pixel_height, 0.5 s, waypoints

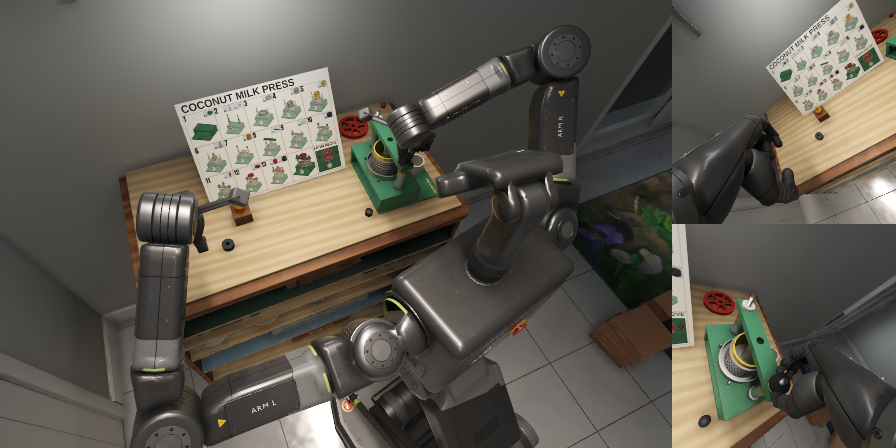R 187 768 720, 0 100 0, 46 0 89, 24, tips 15 27 124, 23 67 125, 5 65 126, -10 43 56, -22 41 51. L -252 657 416, 0 100 0, 41 -1 -91, 21, tips 17 -22 107, 17 -72 108, 6 -43 74, -10 -40 66, -22 -39 60. Base. Camera 977, 1 83 55, 100 -1 0

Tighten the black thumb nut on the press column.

R404155211500464500504t500498500i500503500m500503500r500500500l501499501 L198232320500500500501t500500500i500500500m500500500r500500500l500500500 B500500500
